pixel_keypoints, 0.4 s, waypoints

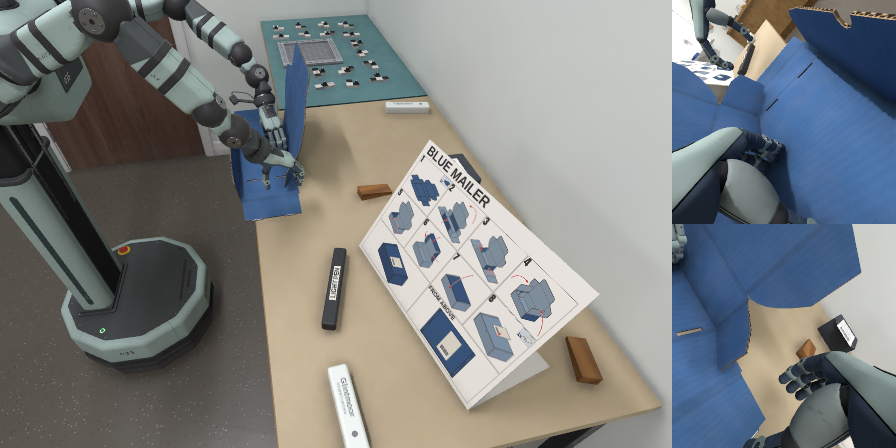R -136 -106 1010, -2 71 70, 90 -29 31, 61, tips 12 3 104, 18 76 105, 3 76 105, -10 76 102. L -200 -249 1254, 2 71 70, -45 -62 64, 81, tips 13 9 104, 18 -88 105, 4 -85 104, -11 -87 102. Base. Camera 1511, 1 -70 -71

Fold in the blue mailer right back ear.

R449385568440447565466437560t500500500i500500500m500500500r500501500 L430333508430373505440396512t500497500i500501500m499496502r500500500 B500500500
